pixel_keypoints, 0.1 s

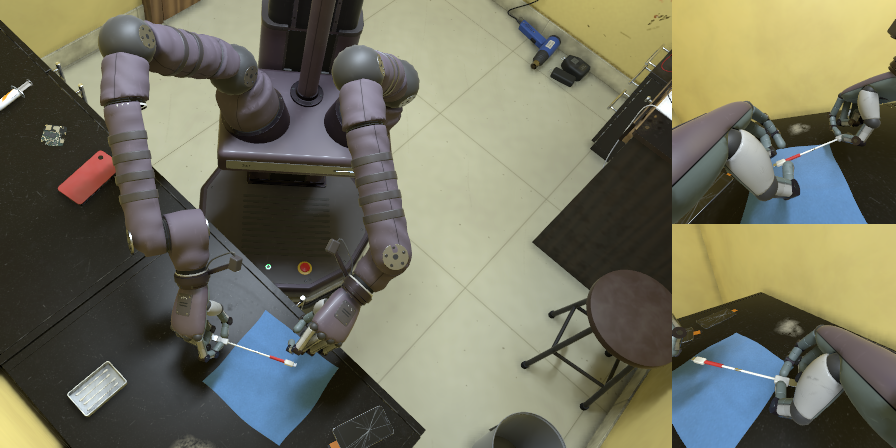R -221 235 1241, 33 60 73, -34 79 -50, 0, tips 17 29 122, 18 52 123, 7 38 65, -9 37 57, -23 35 52. L -88 224 1225, -69 51 52, 22 -53 82, 9, tips 16 -23 121, 16 -60 123, 7 -35 80, -9 -32 70, -22 -32 63. Camera 1282, 16 -47 -87

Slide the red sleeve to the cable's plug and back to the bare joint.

R358632498389671498386682500t500504498i500495497m500499500r500500500l500500500 L484645502444679499441691503t500500500i501500500m500500500r500500500l500500500
